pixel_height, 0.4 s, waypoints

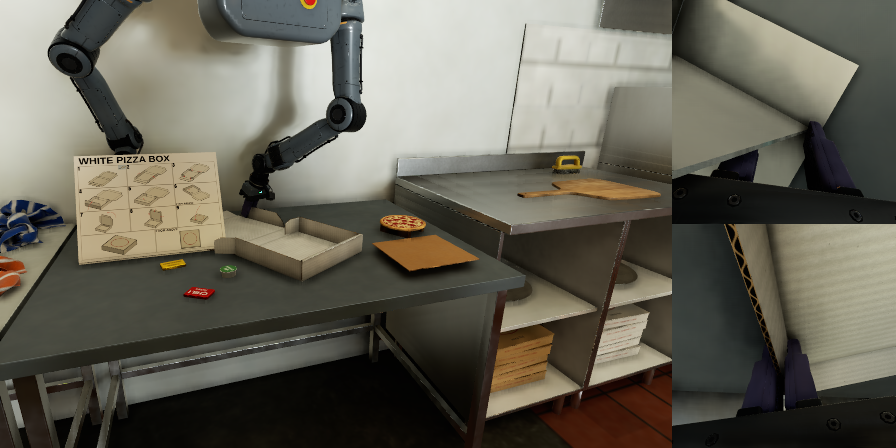R -317 442 1447, -37 91 17, -58 -8 -81, 9. L -645 428 1179, -7 94 -34, -60 23 77, 41. Base. Camera 461, 1 31 95, 100 -2 0

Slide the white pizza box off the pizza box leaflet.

R255214008505501492491 L110234031493505506499 B500500500
